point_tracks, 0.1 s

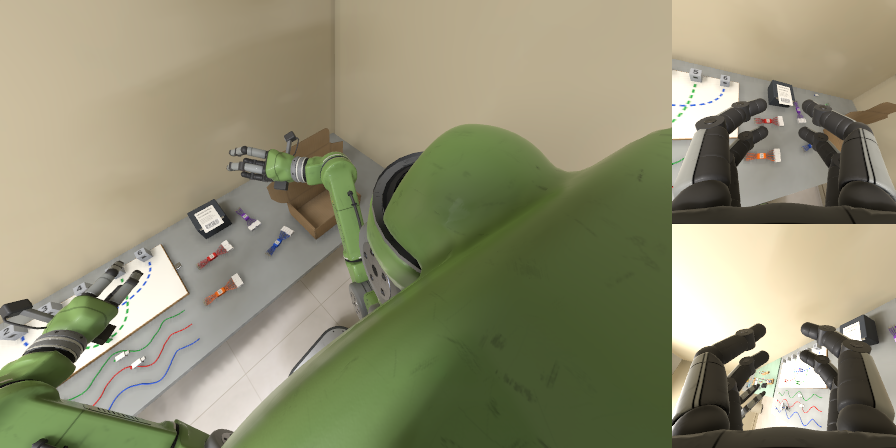R -241 -151 567, -97 -13 21, 20 7 98, 38, tips 18 -27 146, 18 27 147, -18 27 147, -18 -27 147. L -474 119 487, -25 -47 85, 77 -63 -13, 38, tips 18 27 147, 18 -27 146, -18 -27 146, -18 26 147. Base. Head -47 58. Camera 829, 0 -53 -85
0: (283.5, 167.2, 0.542)
1: (232.4, 159.4, 0.539)
2: (246.6, 167.0, 0.596)
3: (0.018, -0.027, 0.146)
4: (0.018, 0.027, 0.147)
5: (-0.018, 0.027, 0.147)
6: (-0.018, -0.027, 0.147)
10: (76.7, 325.1, 0.385)
11: (125.7, 269.6, 0.483)
12: (108.5, 285.7, 0.491)
13: (0.018, 0.027, 0.147)
14: (0.018, -0.027, 0.146)
15: (-0.018, -0.027, 0.146)
16: (-0.018, 0.026, 0.147)
base: (0.000, 0.000, 0.000)
head: (-0.824, 1.012)

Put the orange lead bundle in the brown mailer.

0: (278.7, 167.9, 0.527)
1: (229.4, 170.6, 0.541)
2: (246.4, 171.1, 0.595)
10: (73.9, 325.6, 0.381)
11: (124.3, 270.6, 0.481)
12: (105.9, 286.9, 0.486)
14: (0.018, -0.027, 0.147)
15: (-0.018, -0.027, 0.147)
16: (-0.018, 0.027, 0.147)
